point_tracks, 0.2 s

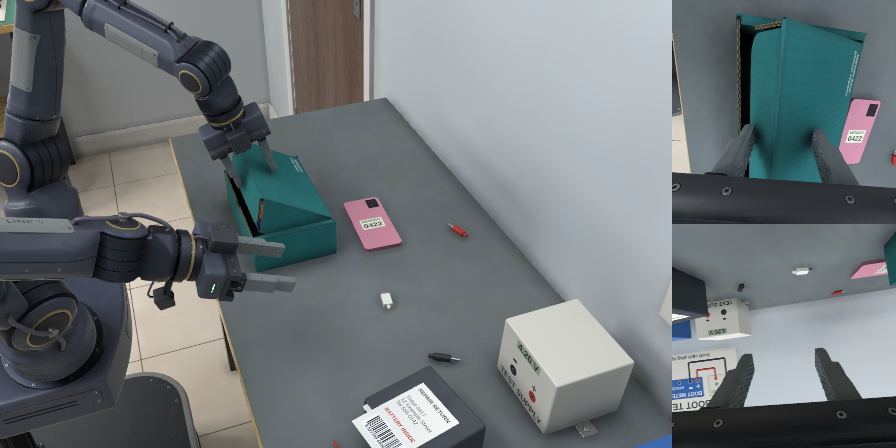R -78 60 960, 89 13 44, -28 -63 73, 61. L -147 -94 1236, 29 70 66, 90 -43 7, 57. Base. Camera 810, -2 -79 -61
0: (196.2, 256.7, 0.906)
1: (285.8, 285.3, 0.930)
2: (273.4, 246.9, 0.989)
10: (228.0, 118.8, 1.157)
11: (272.9, 162.5, 1.238)
12: (234.7, 180.5, 1.233)
base: (0.000, 0.000, 0.000)

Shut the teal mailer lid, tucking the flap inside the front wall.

0: (196.2, 256.5, 0.907)
1: (285.7, 285.2, 0.930)
2: (273.4, 246.7, 0.989)
10: (222.9, 125.0, 1.162)
11: (271.5, 165.1, 1.241)
12: (234.7, 185.1, 1.240)
